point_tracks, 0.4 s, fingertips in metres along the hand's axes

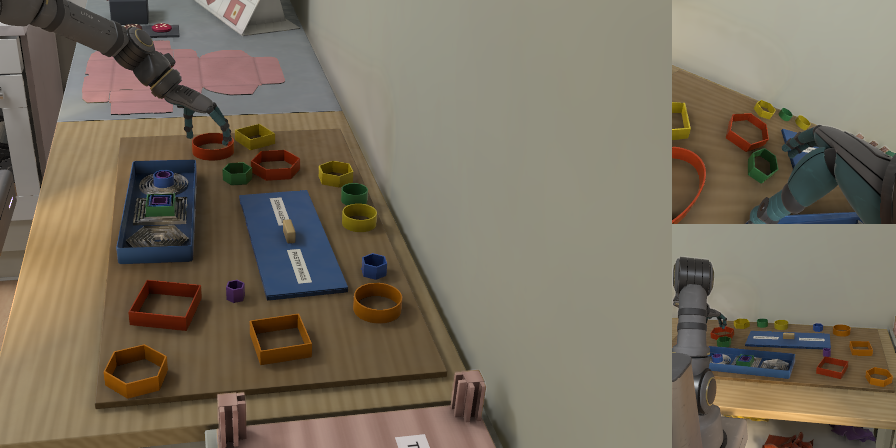R -250 -173 1685, 15 78 60, 91 14 -40, 73, tips 12 -4 105, 17 82 105, 3 82 105. Base. Camera 1661, 3 -87 -50
0: (192.1, 80.5, 1.612)
1: (187.4, 132.3, 1.703)
2: (227.7, 136.9, 1.666)
3 thumb: (0.012, -0.004, 0.105)
4 index: (0.017, 0.082, 0.105)
5 middle: (0.003, 0.082, 0.105)
base: (0.000, 0.000, 0.000)

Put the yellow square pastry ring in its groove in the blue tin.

0: (213.4, 70.0, 1.661)
1: (200.1, 124.8, 1.737)
2: (245.7, 123.3, 1.728)
